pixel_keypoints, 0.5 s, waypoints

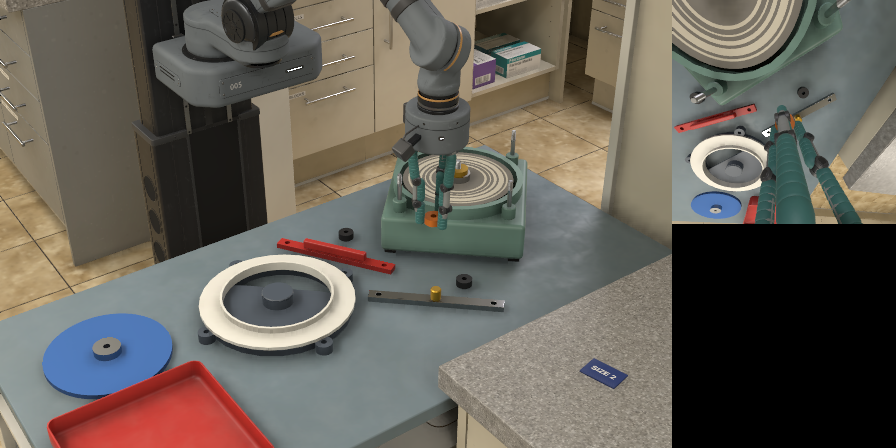R 161 -15 1645, 2 84 54, 100 -4 2, 29. Base. Camera 993, -3 -85 -53

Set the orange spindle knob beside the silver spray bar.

R596477528580567528606566526
